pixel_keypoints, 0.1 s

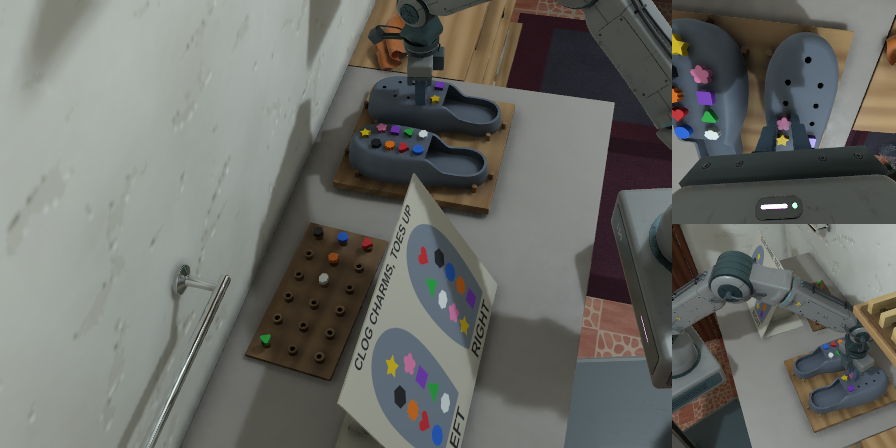R 173 -262 1714, 8 63 77, 12 -77 62, 19. Base. Camera 1272, -8 -63 -77

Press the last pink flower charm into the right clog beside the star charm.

R583234498583311500584297496 B500500500
